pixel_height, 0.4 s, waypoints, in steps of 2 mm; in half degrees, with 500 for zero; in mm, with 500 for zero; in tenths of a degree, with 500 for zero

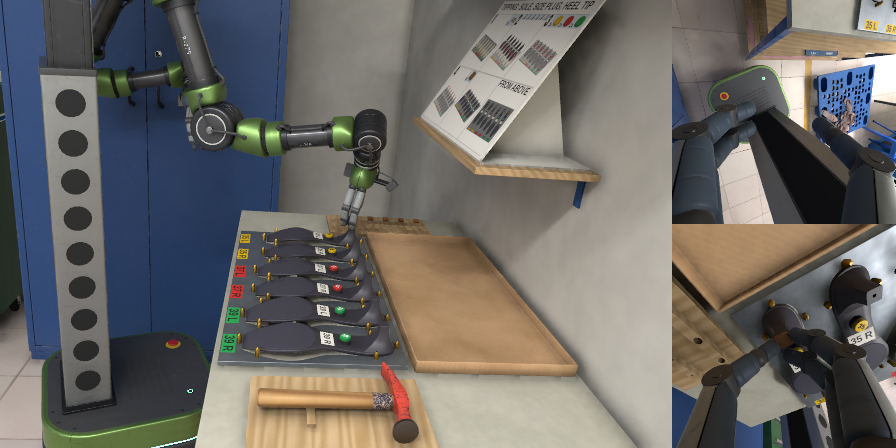R 75 455 1313, -18 98 -7, -27 -12 -96, 5, tips 0 -13 146, 12 13 147, -12 5 145. L -361 359 1601, 15 91 -39, -4 -39 -92, 58, tips 0 39 146, 12 -37 147, -12 -37 147. Base. Camera 1321, 3 33 94, 100 -9 0

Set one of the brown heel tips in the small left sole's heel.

R349220433500500500499t500500500i500501500m500501500 L195141481500500500499t500500500i500499500m500500500 B500500500
